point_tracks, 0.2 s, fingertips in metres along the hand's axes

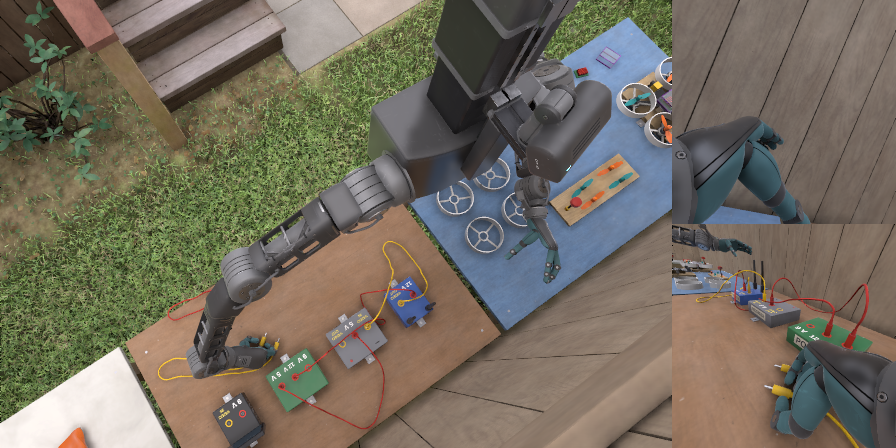R -222 357 1492, 17 -15 97, 93 35 -11, 10, tips 18 29 107, 18 64 107, 6 44 74, -10 40 66. L 525 118 1351, -47 87 17, -71 -49 51, 96, tips 15 12 123, 21 -106 124, 4 -106 125, -13 -107 122. Base. Camera 1530, -2 -28 -96
0: (248.1, 357.9, 1.375)
1: (257.2, 339.4, 1.493)
2: (266.2, 343.0, 1.490)
3 thumb: (0.018, 0.029, 0.107)
4 index: (0.018, 0.064, 0.107)
5 middle: (0.006, 0.044, 0.074)
6 ring: (-0.010, 0.040, 0.066)
10: (550.6, 228.2, 1.331)
11: (507.8, 255.0, 1.381)
12: (546.3, 277.5, 1.322)
13 thumb: (0.015, 0.012, 0.123)
14 index: (0.021, -0.106, 0.124)
15 middle: (0.004, -0.106, 0.125)
16 ring: (-0.013, -0.107, 0.122)
base: (0.000, 0.000, 0.000)

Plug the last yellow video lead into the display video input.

0: (249.0, 357.9, 1.383)
1: (257.9, 339.5, 1.501)
2: (267.0, 343.2, 1.498)
4 index: (0.017, 0.065, 0.108)
10: (550.6, 228.2, 1.331)
11: (507.9, 255.0, 1.381)
12: (546.4, 277.6, 1.322)
